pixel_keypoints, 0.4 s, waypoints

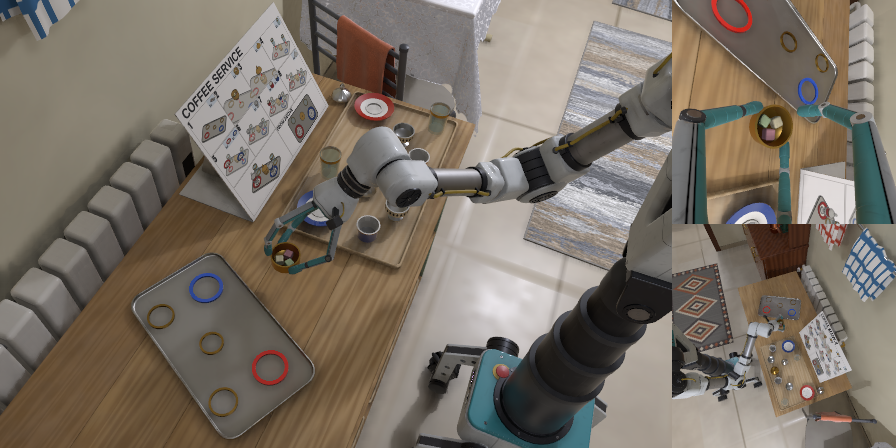R -109 58 1143, -65 62 44, -64 -76 13, 57, tips 0 -39 199, 23 14 198, -33 20 200. Base. Camera 1049, 5 -60 -80

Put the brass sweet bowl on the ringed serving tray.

R481488498453562500434526498t500508499i500500500m508491498 B537605502
